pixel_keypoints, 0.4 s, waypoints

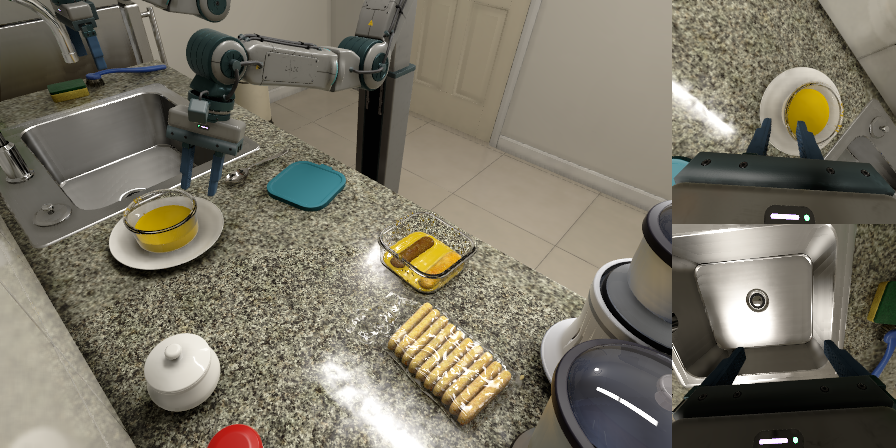R -584 -397 965, -1 74 67, -71 -48 52, 110. L -233 -67 692, -27 87 41, -96 -25 -10, 34. Camera 526, 1 -74 -67

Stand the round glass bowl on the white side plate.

R234166500266261500245240500 L394271485367374486398386486
